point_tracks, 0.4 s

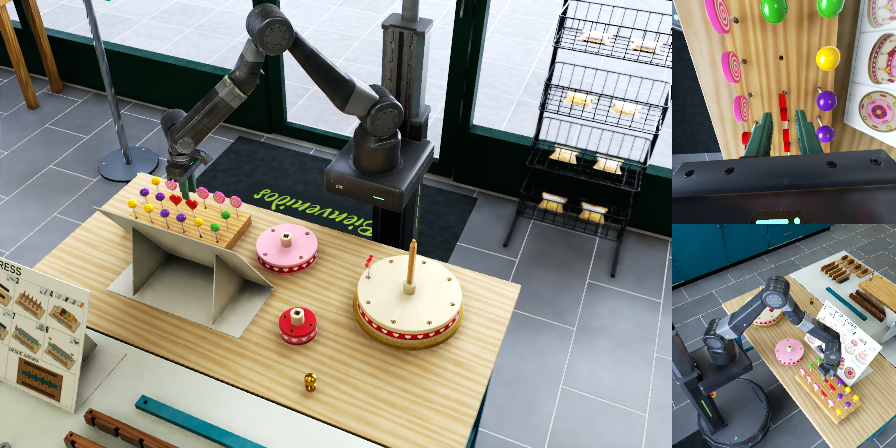R -424 -92 1959, 1 76 66, -39 61 -69, 26. Base. Camera 1346, -1 -76 -65
0: (181.8, 157.1, 1.881)
1: (192.5, 186.5, 1.975)
2: (183.9, 195.6, 1.943)
base: (0.000, 0.000, 0.000)

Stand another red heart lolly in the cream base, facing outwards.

0: (182.5, 158.9, 1.884)
1: (193.1, 188.2, 1.979)
2: (184.6, 197.3, 1.947)
